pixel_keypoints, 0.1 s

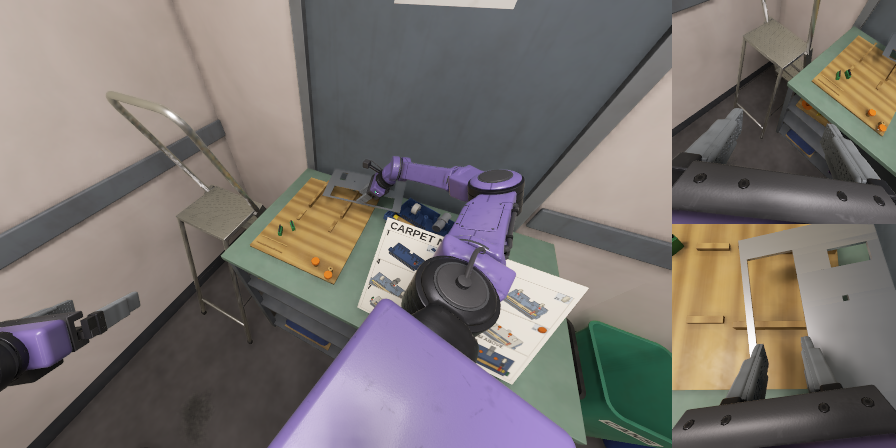R 108 -113 917, -50 35 79, 30 -79 54, 41. L -406 141 383, -11 -11 99, 99 -11 10, 94. Base. Head -49 49. Camera 708, 0 -66 -75

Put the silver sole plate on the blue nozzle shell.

R562439470538470470542449476 L167694498 B500500500
